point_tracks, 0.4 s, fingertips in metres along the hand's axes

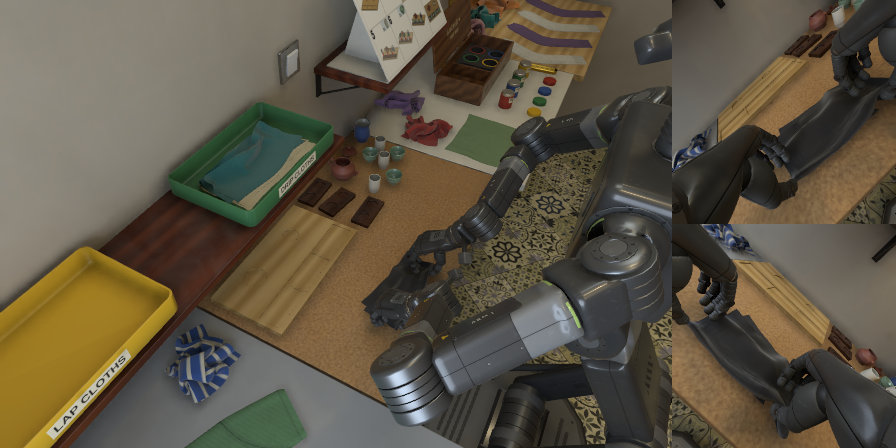R 232 119 1297, -1 71 70, -94 -24 23, 25, tips 15 27 125, 21 67 125, 4 67 125, -13 67 122, -28 69 109. L 142 231 1192, 2 68 73, 75 47 -45, 25, tips 15 -27 125, 21 -67 125, 4 -67 125, -13 -67 122, -28 -70 110. Base. Camera 1047, 0 -70 -72
0: (430.5, 236.9, 1.212)
1: (432.2, 270.8, 1.292)
2: (415.4, 266.3, 1.302)
3 thumb: (0.015, 0.027, 0.125)
4 index: (0.021, 0.067, 0.125)
5 middle: (0.004, 0.067, 0.125)
6 ring: (-0.013, 0.067, 0.122)
7 little: (-0.028, 0.069, 0.109)
10: (397.8, 290.2, 1.103)
11: (401.7, 324.3, 1.181)
12: (386.6, 313.8, 1.202)
13 thumb: (0.015, -0.027, 0.125)
14 index: (0.021, -0.067, 0.125)
15 middle: (0.004, -0.067, 0.125)
16 ring: (-0.013, -0.067, 0.122)
17 little: (-0.028, -0.070, 0.110)
base: (0.000, 0.000, 0.000)

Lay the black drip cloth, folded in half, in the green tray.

0: (430.9, 227.0, 1.197)
1: (433.7, 262.3, 1.276)
2: (413.0, 256.6, 1.288)
3 thumb: (0.015, 0.021, 0.125)
4 index: (0.021, 0.071, 0.125)
5 middle: (0.004, 0.072, 0.125)
6 ring: (-0.013, 0.072, 0.121)
7 little: (-0.027, 0.074, 0.109)
10: (395.8, 281.1, 1.089)
11: (400.9, 317.2, 1.166)
12: (382.5, 304.3, 1.190)
13 thumb: (0.015, -0.022, 0.125)
14 index: (0.021, -0.071, 0.125)
15 middle: (0.004, -0.072, 0.125)
16 ring: (-0.013, -0.072, 0.122)
17 little: (-0.028, -0.074, 0.110)
